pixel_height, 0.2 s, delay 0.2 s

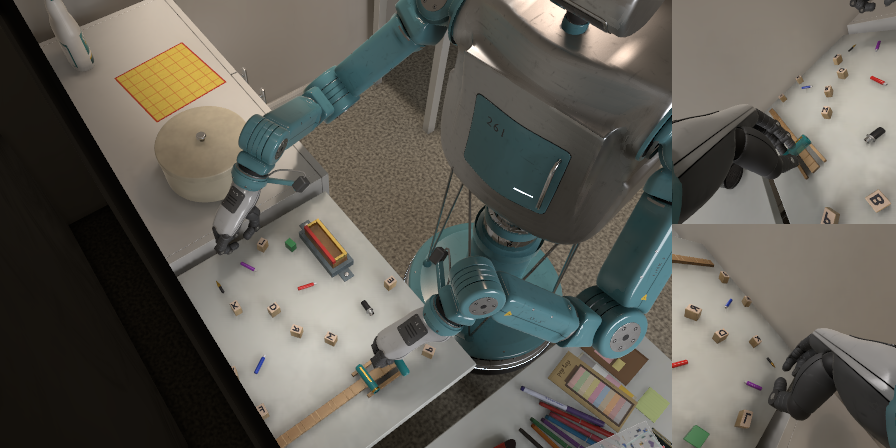R -196 938 569, 0 100 0, -69 -1 -72, 5, tips 18 32 106, 18 62 107, 6 43 75. L 81 936 351, -3 100 7, 88 -1 47, 8, tips 16 -36 124, 25 -59 125, 7 -59 125. Base. Camera 1020, -1 84 55, 100 2 0

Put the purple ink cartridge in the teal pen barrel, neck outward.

R243252049500499499501t500500500i500500500m500500500 L408352122513520509492t504472487i497515494m498514493
